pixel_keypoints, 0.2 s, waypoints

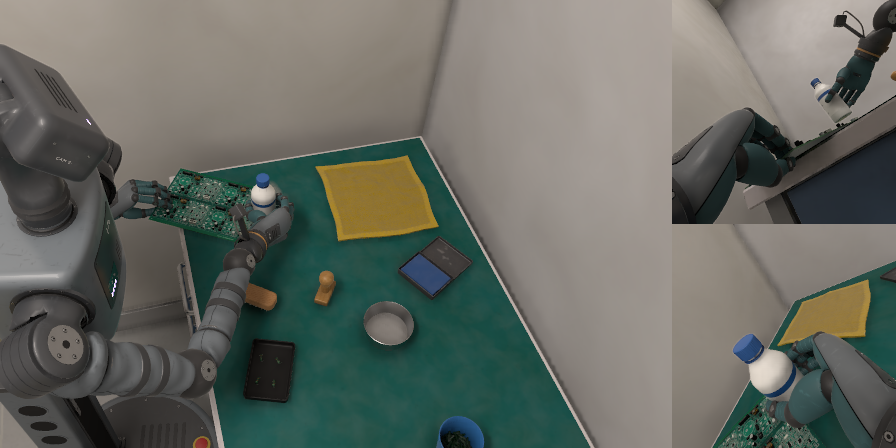R -161 -50 1396, -35 -47 81, 93 -24 27, 42, tips 15 17 124, 21 73 125, 4 75 125, -13 76 122, -28 71 109. L -403 -41 1481, 88 10 47, -41 64 65, 0, tips 17 -42 123, 21 -54 125, 6 -54 126, -12 -61 121, -28 -50 110. Camera 1143, 7 -64 -77

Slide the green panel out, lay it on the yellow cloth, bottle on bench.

R441505495417471496437464494t501530492i500484496m500489496r501496499l500500500 L277459502328474502330465502t502467480i498521490m500514493r500507497l500500500
